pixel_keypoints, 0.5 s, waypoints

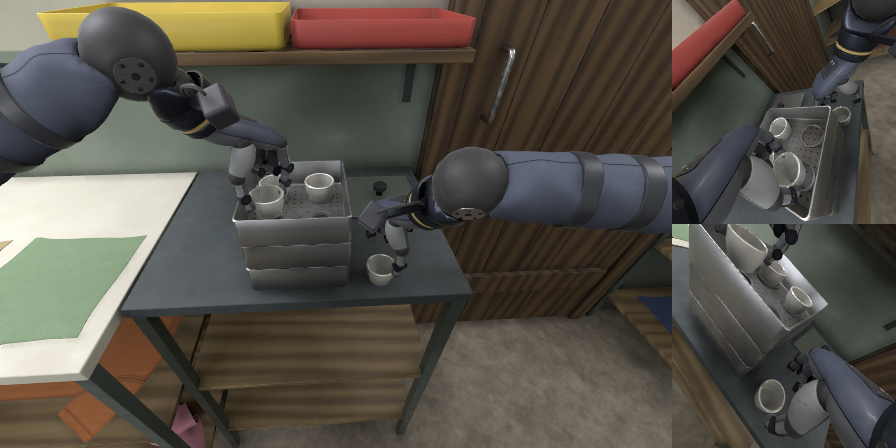R 81 49 501, 0 77 64, -40 -59 70, 41, tips 15 9 124, 15 85 125, 6 43 74, -10 40 66, -22 39 59. L -102 -44 443, 0 77 64, -66 48 -57, 28, tips 14 -16 124, 15 -74 126, 6 -45 64, -10 -43 58, -22 -41 52. Base. Head 0 40. Camera 422, 0 -77 -64

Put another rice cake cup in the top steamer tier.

R556462514556568509537529515t500500500i500499500m500500500l500500500 L418344515423469523441455502t500493499i501508499m500500500r500500500l500500500 B500500500 E501500
